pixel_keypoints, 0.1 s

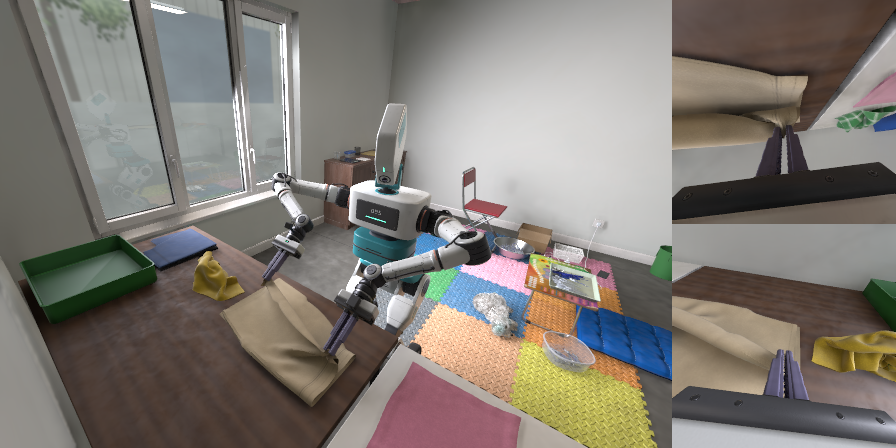R -263 200 1066, -52 78 -35, -79 -28 55, 3. L -16 353 792, -55 72 -42, 79 28 -54, 9. Base. Camera 1478, 3 -91 -41

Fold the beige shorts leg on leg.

R450539504433578507431576502 L516630503497686505492681500 B500500500
